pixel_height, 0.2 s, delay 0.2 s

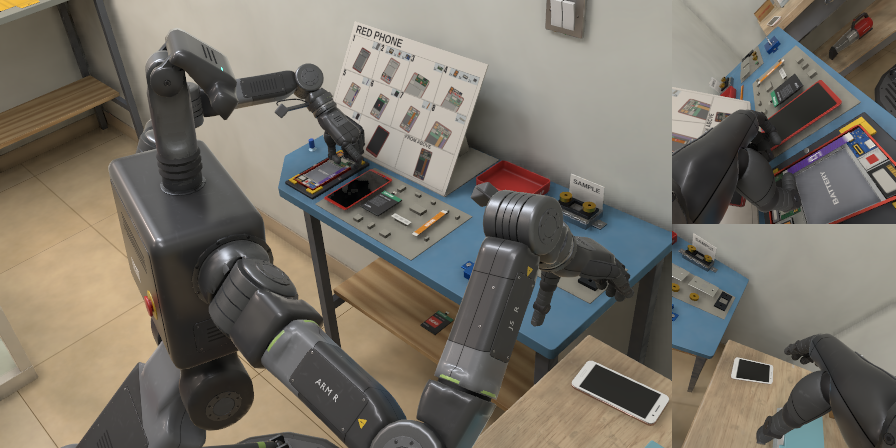R 239 746 756, 0 100 0, 89 0 46, 96, tips 15 -12 123, 21 106 124, 4 106 125, -13 107 122, -28 104 102. L -91 972 1497, 7 100 -7, -67 10 74, 25, tips 16 -19 108, 16 -76 108, 7 -44 72, -10 -41 63, -21 -41 56. Base. Camera 993, -7 60 79, 99 12 0

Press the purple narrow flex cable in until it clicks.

R571300248 L342175025501500501514t498510507i499491508m499500502r500500502l500501502 B500500500
